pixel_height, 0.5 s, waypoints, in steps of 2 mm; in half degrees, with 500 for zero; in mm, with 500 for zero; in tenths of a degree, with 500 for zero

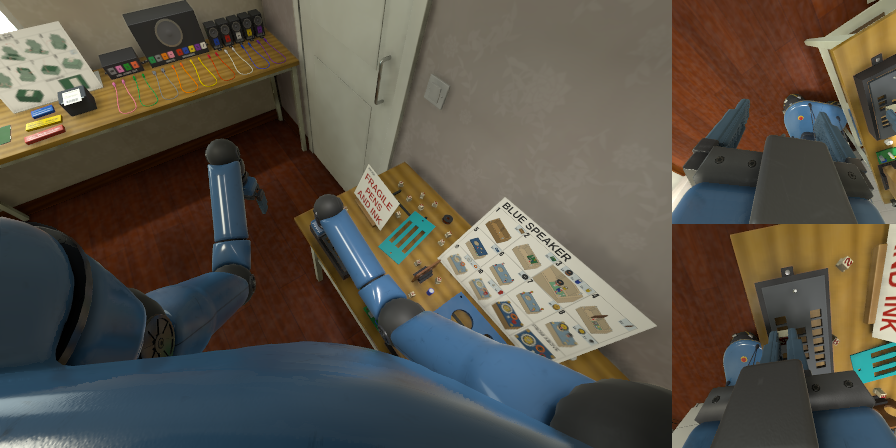R -28 784 434, -4 97 24, 85 -9 52, 13. L -278 700 480, 0 100 0, 98 0 -17, 94. Base. Camera 1641, 0 86 51, 100 0 0

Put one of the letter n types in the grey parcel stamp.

R327234418500500500498 L248205471 B500500500
